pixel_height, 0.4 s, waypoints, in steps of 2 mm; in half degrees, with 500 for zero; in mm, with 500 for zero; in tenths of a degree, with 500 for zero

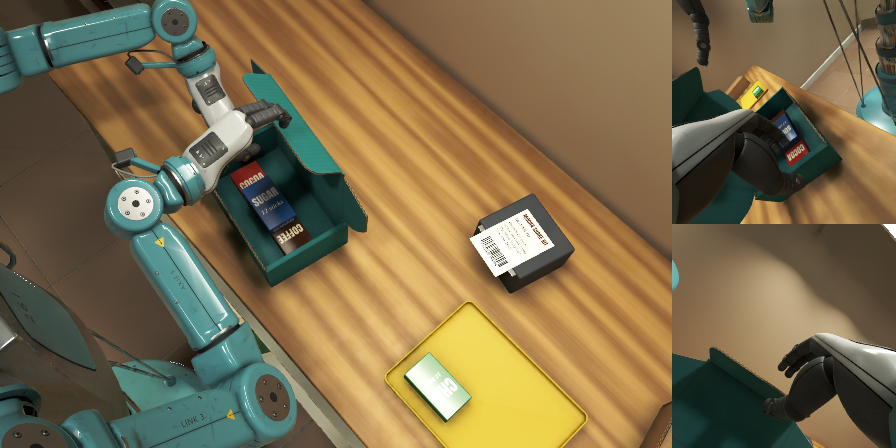R -113 795 517, 47 72 51, 62 -68 39, 45, tips 15 16 124, 21 77 125, 4 77 125. L -210 973 620, 0 100 0, -58 0 81, 45, tips 15 -17 124, 21 -77 125, 4 -76 125. Base. Camera 1858, -1 90 43, 100 2 0

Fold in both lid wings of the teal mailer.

R297211526486495547501t500500500i500500500m500500499 L204106466475456506501t500500500i501499500m500500500 B500500500
